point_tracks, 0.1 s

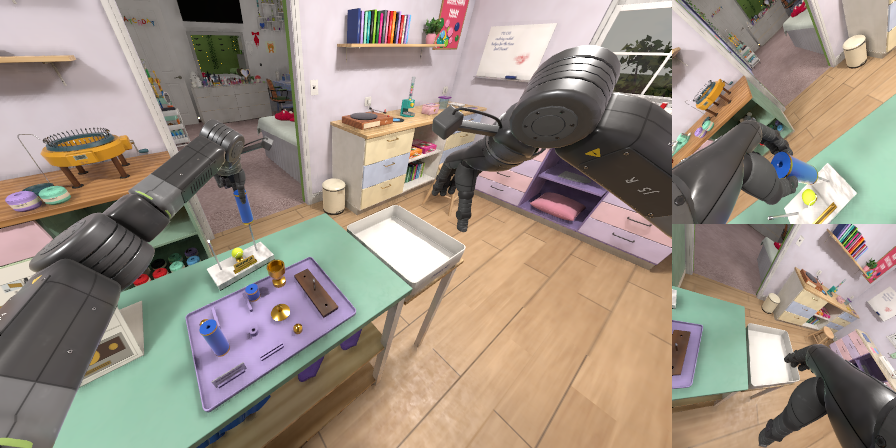R 213 -34 437, 0 79 61, 1 -61 79, 96, tips 15 -12 123, 21 106 124, 4 106 125, -13 107 122, -28 104 102. L -288 -86 708, 0 80 60, 50 52 -69, 27, tips 15 -24 124, 24 -64 125, 7 -66 125, -10 -42 56, -22 -42 51. Base. Head 0 37. Camera 620, 0 -79 -61
0: (471.2, 140.3, 0.364)
1: (461.5, 223.5, 0.391)
2: (437.8, 189.5, 0.483)
3: (0.015, -0.012, 0.123)
4: (0.021, 0.106, 0.124)
5: (0.004, 0.106, 0.125)
6: (-0.013, 0.107, 0.122)
7: (-0.028, 0.104, 0.102)
10: (229.4, 156.6, 0.636)
11: (242.1, 198.2, 0.692)
12: (238.7, 191.5, 0.724)
13: (0.015, -0.024, 0.124)
14: (0.024, -0.064, 0.125)
15: (0.007, -0.066, 0.125)
16: (-0.010, -0.042, 0.056)
17: (-0.022, -0.042, 0.051)
base: (0.000, 0.000, 0.000)
head: (0.007, 0.638)

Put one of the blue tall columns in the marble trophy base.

0: (471.1, 140.3, 0.365)
1: (461.4, 223.5, 0.392)
2: (437.7, 189.5, 0.484)
10: (231.6, 163.2, 0.650)
11: (243.3, 202.5, 0.710)
12: (241.1, 198.0, 0.733)
13: (0.019, -0.046, 0.118)
14: (0.022, -0.053, 0.122)
15: (0.006, -0.057, 0.122)
16: (-0.010, -0.043, 0.056)
17: (-0.021, -0.042, 0.051)
